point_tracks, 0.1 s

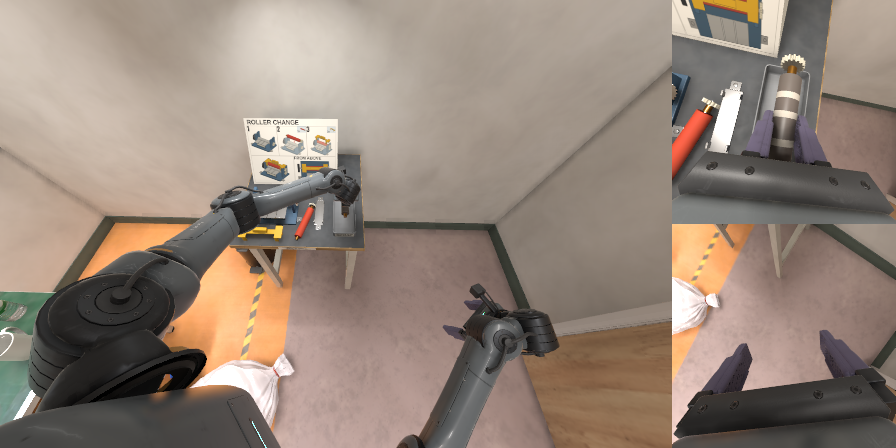R 361 272 652, -17 27 95, 76 -57 30, 94. L 37 -116 943, 0 -5 100, 100 0 0, 31. Base. Head 48 58. Camera 854, 0 -54 -84
0: (493.6, 322.6, 0.538)
1: (446.9, 330.5, 0.635)
2: (470.3, 303.3, 0.669)
10: (345.2, 193.1, 0.823)
11: (350.0, 195.6, 0.943)
12: (337.8, 195.6, 0.943)
base: (0.000, 0.000, 0.000)
head: (0.833, 1.006)

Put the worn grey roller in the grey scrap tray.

0: (493.6, 322.7, 0.538)
1: (446.9, 330.6, 0.635)
2: (470.3, 303.4, 0.669)
10: (345.0, 196.9, 0.843)
11: (346.1, 198.8, 0.963)
12: (341.4, 198.8, 0.963)
head: (0.831, 1.006)
